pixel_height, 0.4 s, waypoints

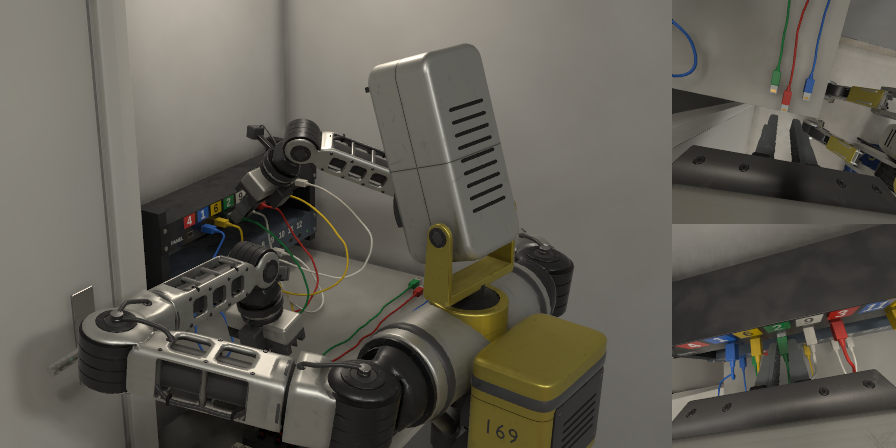R -171 624 1637, -55 76 34, 52 0 85, 13. L -93 763 1307, 12 97 21, 85 1 -53, 18. Base. Camera 832, 0 37 93, 100 0 0

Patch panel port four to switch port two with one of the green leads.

R236212207500500501487 L273371068 B500500500
